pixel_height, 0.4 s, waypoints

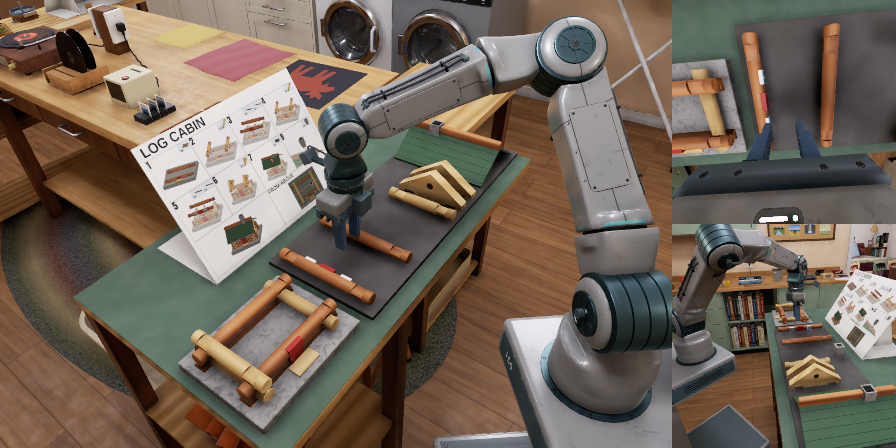R -13 619 703, 0 100 1, 61 0 79, 33. Camera 721, -4 64 77, 100 6 0

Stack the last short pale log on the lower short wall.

R393201092500500500500
